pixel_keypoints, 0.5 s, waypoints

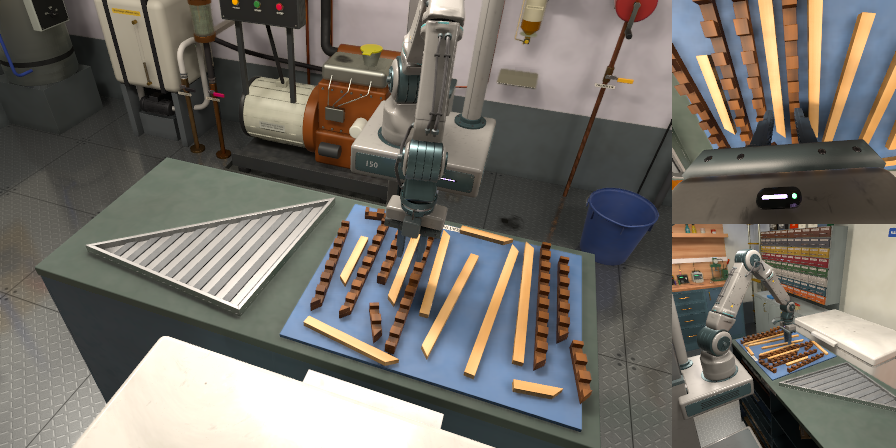R 154 59 1042, -2 77 63, 94 24 -26, 30. Base. Camera 791, 0 -77 -63

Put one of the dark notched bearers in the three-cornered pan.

R586491496566554496589564496 B500500500
